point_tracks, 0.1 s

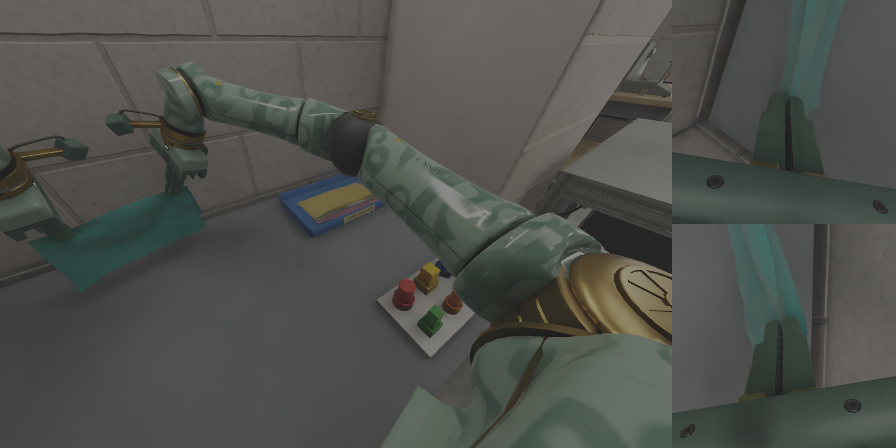R -349 -76 480, -52 66 54, -68 -70 20, 2. L -465 13 379, -30 53 79, 68 70 -21, 2. Base. Camera 417, 0 -77 -63
0: (180.5, 139.4, 0.415)
1: (174.7, 191.0, 0.478)
2: (169.2, 184.1, 0.482)
10: (-3.0, 182.7, 0.284)
11: (62.6, 235.4, 0.376)
12: (57.1, 226.2, 0.381)
base: (0.000, 0.000, 0.000)

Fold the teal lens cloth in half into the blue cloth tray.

0: (193.3, 135.5, 0.436)
1: (183.7, 183.8, 0.499)
2: (178.3, 177.6, 0.501)
10: (28.2, 176.7, 0.299)
11: (80.5, 225.8, 0.393)
12: (74.5, 217.7, 0.396)
